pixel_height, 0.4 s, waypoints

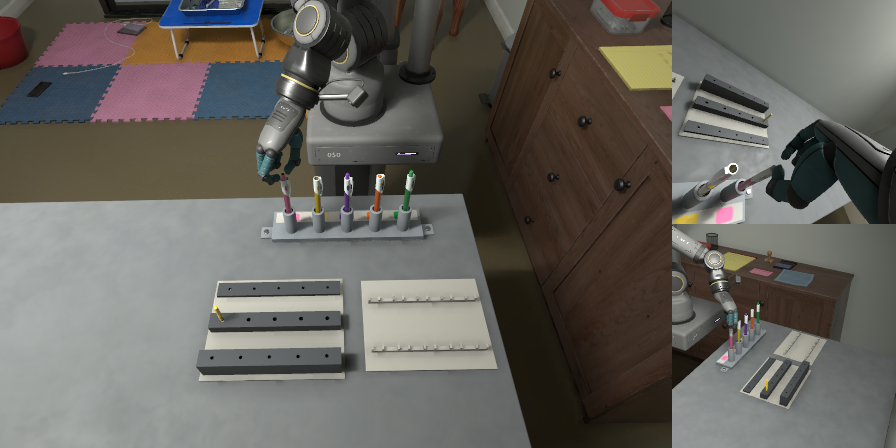R -93 456 452, -6 99 -8, -63 -10 -77, 5, tips 15 27 91, 15 52 92, 6 37 62. Base. Camera 602, -1 79 62, 100 2 0

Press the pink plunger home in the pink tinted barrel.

R281176146500500500495t500505500i501492500m500500500 B500500500
